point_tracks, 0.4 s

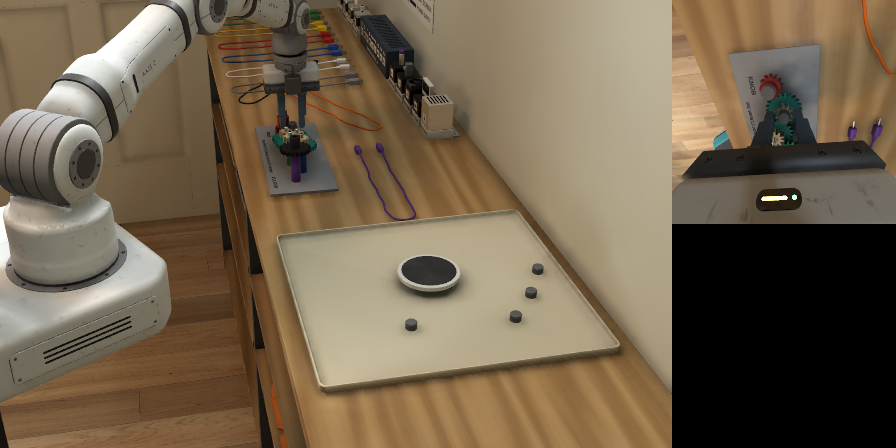R -91 -213 1966, 1 87 50, 99 -9 14, 28. Base. Camera 837, -1 -87 -49
0: (289.6, 65.6, 1.906)
1: (279.8, 121.2, 1.962)
2: (302.7, 119.6, 1.969)
base: (0.000, 0.000, 0.000)

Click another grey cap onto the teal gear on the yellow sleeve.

0: (301.6, 50.7, 1.850)
1: (291.3, 108.6, 1.906)
2: (314.7, 106.5, 1.915)
